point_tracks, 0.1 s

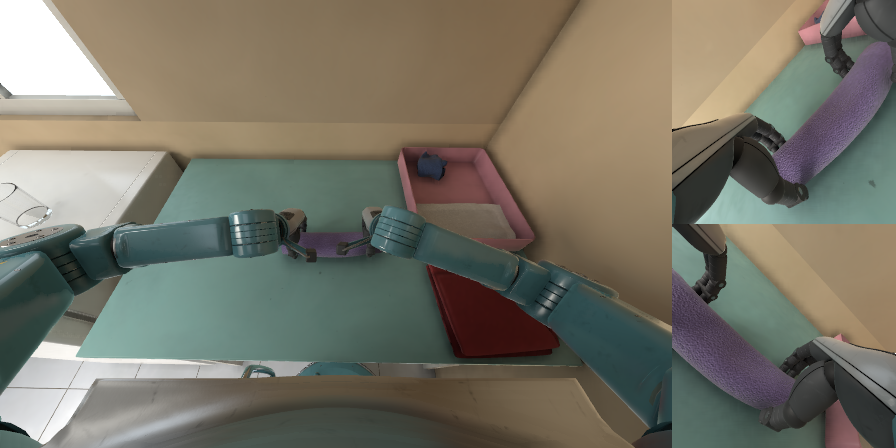R 82 39 564, 1 58 82, 1 -82 58, 55, tips 16 10 125, 21 82 126, 4 79 126. L -95 43 561, 0 58 82, -14 81 -57, 54, tips 15 -11 125, 21 -81 126, 4 -78 126. Base. Head 0 55. Camera 1333, 0 -57 -82
0: (373.8, 208.7, 0.466)
1: (368.6, 251.9, 0.542)
2: (366.3, 226.4, 0.585)
3: (0.016, 0.010, 0.125)
4: (0.021, 0.082, 0.126)
5: (0.004, 0.079, 0.126)
10: (288.9, 210.5, 0.463)
11: (293.3, 253.5, 0.540)
12: (300.3, 228.2, 0.582)
13: (0.015, -0.011, 0.125)
14: (0.021, -0.081, 0.126)
15: (0.004, -0.078, 0.126)
base: (0.000, 0.000, 0.000)
head: (0.000, 0.959)

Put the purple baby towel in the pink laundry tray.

0: (373.9, 208.7, 0.466)
1: (368.5, 250.5, 0.544)
2: (366.4, 227.6, 0.583)
3: (0.016, 0.014, 0.125)
4: (0.021, 0.077, 0.126)
5: (0.004, 0.073, 0.126)
10: (288.9, 210.5, 0.463)
11: (293.7, 252.1, 0.542)
12: (299.9, 229.4, 0.580)
13: (0.015, -0.015, 0.125)
14: (0.021, -0.076, 0.126)
15: (0.004, -0.073, 0.126)
